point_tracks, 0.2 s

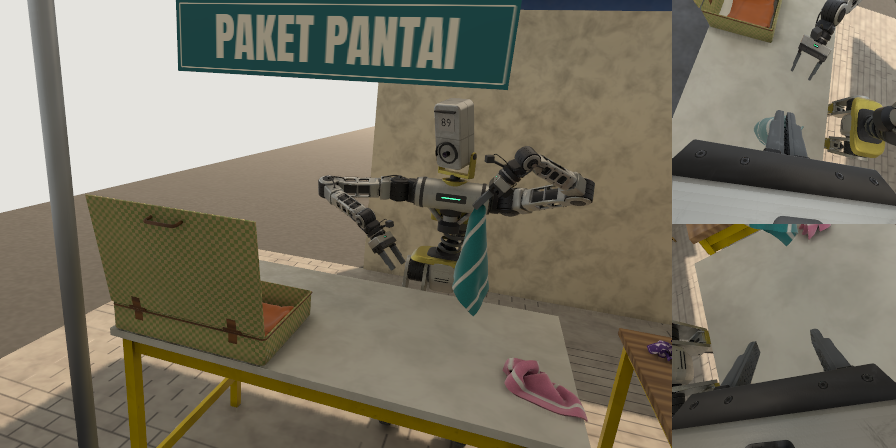R 227 147 1752, 54 82 -17, -56 20 -80, 72. L 460 -63 1533, -63 67 41, 33 -25 91, 3. Base. Camera 808, 6 -96 -28
0: (377.9, 235.9, 1.772)
1: (401.4, 259.4, 1.788)
2: (390.2, 266.0, 1.715)
10: (504.6, 177.8, 1.484)
11: (476.3, 203.0, 1.544)
12: (475.9, 204.5, 1.523)
base: (0.000, 0.000, 0.000)

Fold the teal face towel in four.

0: (378.0, 235.9, 1.773)
1: (401.5, 259.4, 1.789)
2: (390.3, 266.0, 1.715)
10: (504.6, 177.8, 1.485)
11: (476.4, 202.9, 1.545)
12: (476.0, 204.6, 1.522)
